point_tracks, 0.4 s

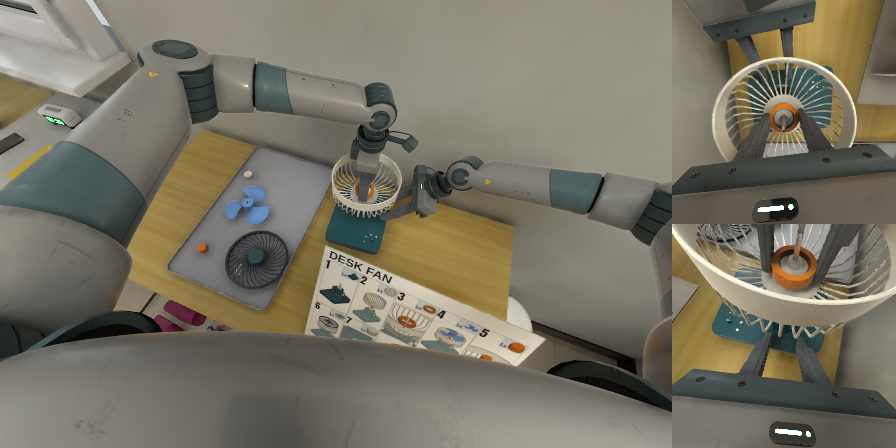R 156 -44 815, -58 30 76, 20 -85 48, 46. L 81 -99 739, 0 50 87, -23 84 -49, 52. Base. Head 6 60. Camera 1511, 0 -49 -87
0: (416.7, 194.3, 0.724)
1: (384.0, 217.9, 0.799)
2: (386.2, 200.3, 0.831)
10: (368.3, 157.4, 0.635)
11: (361.5, 198.1, 0.721)
12: (366.0, 178.1, 0.756)
base: (0.000, 0.000, 0.000)
head: (0.101, 1.052)

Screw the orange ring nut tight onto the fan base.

0: (414.5, 197.0, 0.734)
1: (382.6, 220.1, 0.810)
2: (384.9, 202.6, 0.842)
10: (368.2, 157.4, 0.636)
11: (353.0, 190.2, 0.736)
12: (373.9, 185.5, 0.744)
